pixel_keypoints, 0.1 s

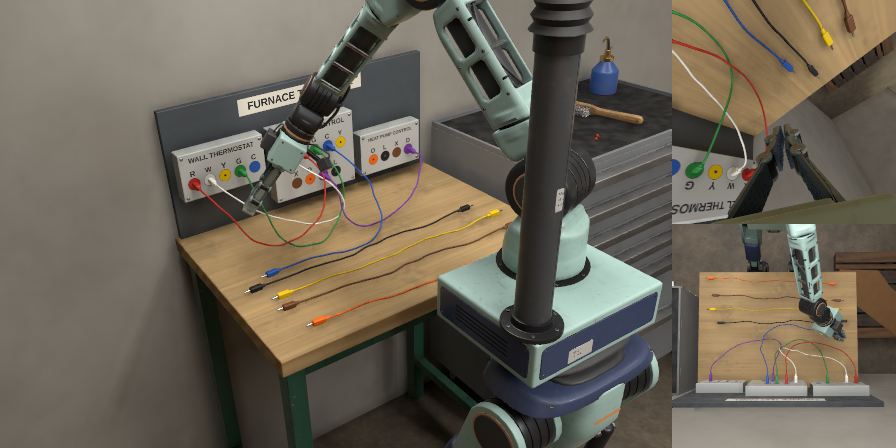R -176 -41 1408, -53 75 41, 1 48 -88, 4. Base. Camera 785, -6 -87 -48

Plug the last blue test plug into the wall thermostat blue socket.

R451413507422478502423488498
